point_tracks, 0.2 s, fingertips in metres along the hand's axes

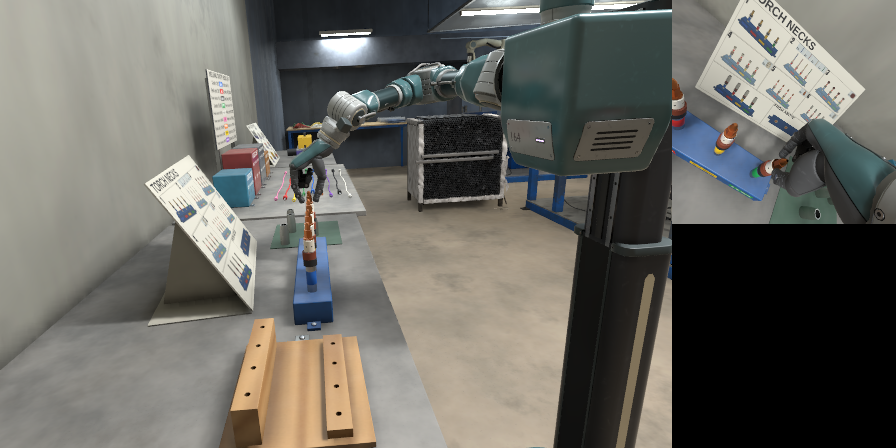R -66 -65 987, 5 96 29, -100 7 -6, 8, tips 16 30 124, 15 64 126, 6 43 74, -10 40 66, -22 40 60. Base. Camera 1180, -5 -96 -29
0: (303.9, 145.9, 0.953)
1: (313.5, 195.7, 0.988)
2: (301.9, 196.5, 0.986)
3 thumb: (0.016, 0.030, 0.124)
4 index: (0.015, 0.064, 0.126)
5 middle: (0.006, 0.043, 0.074)
6 ring: (-0.010, 0.040, 0.066)
7 little: (-0.022, 0.040, 0.060)
base: (0.000, 0.000, 0.000)

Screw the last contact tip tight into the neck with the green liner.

0: (304.0, 145.6, 0.954)
1: (313.2, 195.5, 0.989)
2: (302.2, 196.2, 0.987)
3 thumb: (0.015, 0.032, 0.124)
4 index: (0.015, 0.061, 0.126)
